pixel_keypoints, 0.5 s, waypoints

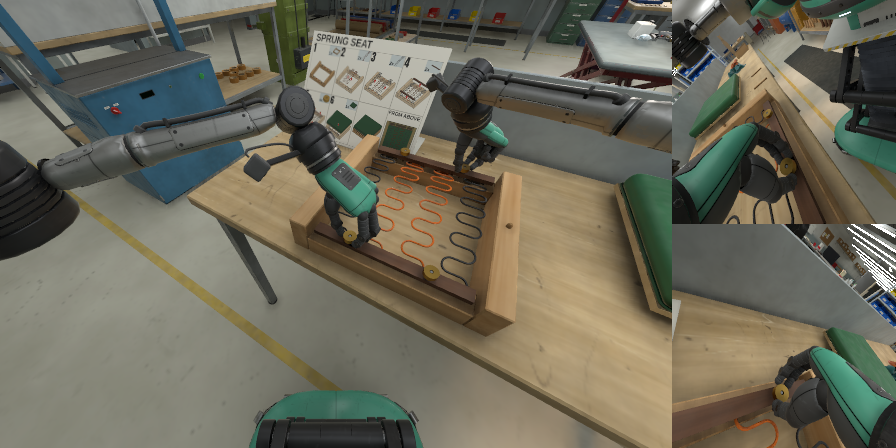R 319 -147 555, 4 63 77, 94 -28 19, 20, tips 13 28 124, 24 62 125, 6 65 125, -10 43 56, -22 42 51. L 25 19 418, 3 66 75, -84 -39 38, 21, tips 15 -29 124, 24 -65 125, 6 -65 126, -10 -43 56, -22 -41 51. Base. Head 0 38. Camera 415, 0 -64 -77

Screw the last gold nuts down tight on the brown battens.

R652340494626420480628404515t501498499i500504500m500502500r500499501l500499501 L513442486500521469524512522t500503500i499498500m500497500r500500500l500500500 B500500500
